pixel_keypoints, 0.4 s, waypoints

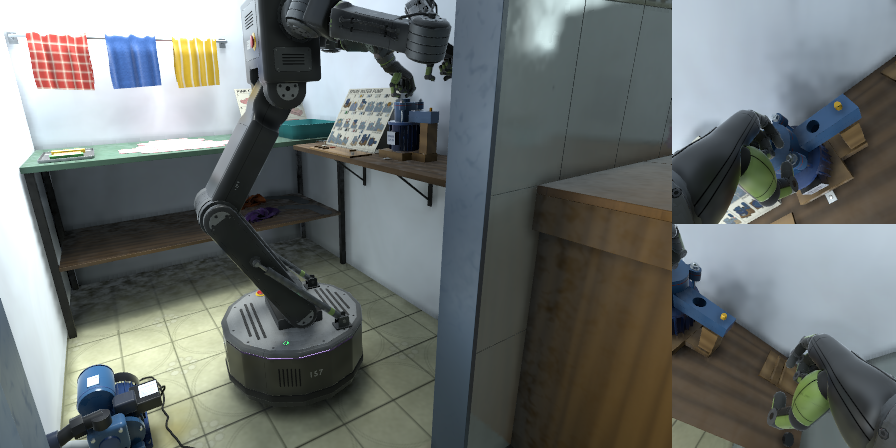R 322 -440 1258, 4 95 32, 87 -19 46, 23, tips 17 21 106, 17 73 107, 6 44 74, -10 40 66, -21 39 60. L 247 -465 1506, 3 95 32, -87 18 -45, 10, tips 18 -29 106, 18 -66 108, 6 -43 74, -10 -40 66, -21 -39 59. Base. Camera 1027, -3 -95 -32

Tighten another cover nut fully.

R604225500596288498608288502t500500500i500501500m500500500r500500500l500500500 L566268503563320508567319499t500499500i500501500m500500500r500501499l500500500 B500500500
